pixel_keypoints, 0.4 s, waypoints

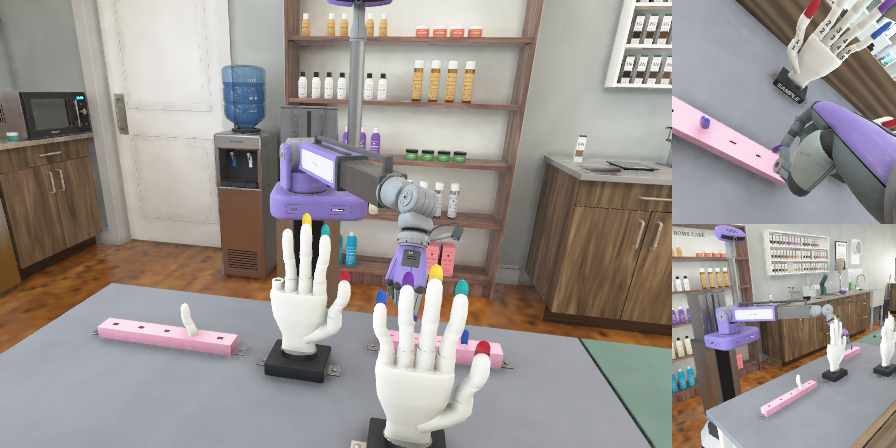R 155 182 810, -1 93 38, -28 36 -89, 0, tips 18 41 103, 20 52 102, 7 32 76, -8 29 69, -16 30 60. Base. Camera 1317, 3 -95 -32

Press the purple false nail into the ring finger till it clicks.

R558489450555570457553579449t503521484i504483484m500499496r500499496l501501499
